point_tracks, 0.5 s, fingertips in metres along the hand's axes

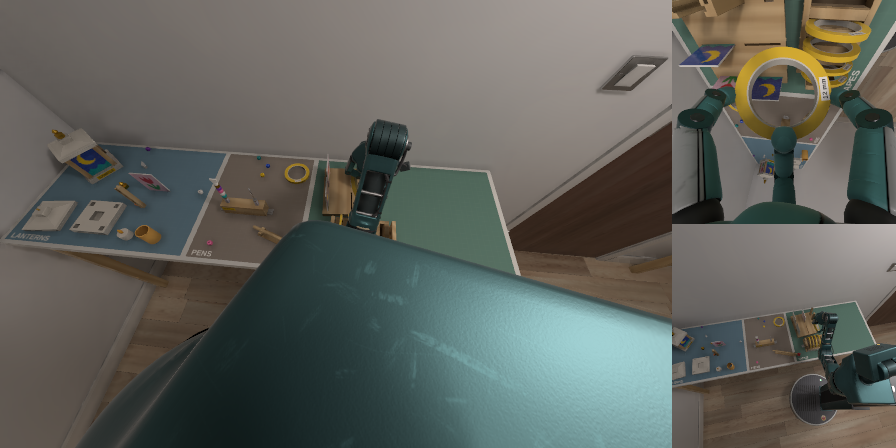R 48 -123 647, -35 33 87, -53 70 -48, 86, tips 0 -67 155, 56 32 155, 18 -11 99. Base. Head -72 61. Camera 740, 0 -48 -88
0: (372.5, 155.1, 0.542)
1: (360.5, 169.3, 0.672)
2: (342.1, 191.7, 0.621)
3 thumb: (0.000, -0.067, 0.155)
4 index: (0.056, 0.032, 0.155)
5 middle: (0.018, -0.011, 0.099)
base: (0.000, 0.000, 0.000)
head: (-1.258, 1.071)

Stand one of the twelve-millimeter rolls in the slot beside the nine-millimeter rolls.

0: (371.6, 154.9, 0.542)
1: (358.7, 170.6, 0.669)
2: (342.8, 189.9, 0.625)
3 thumb: (0.000, -0.055, 0.156)
4 index: (0.040, 0.023, 0.155)
5 middle: (0.019, -0.011, 0.100)
base: (-0.037, 0.000, 0.002)
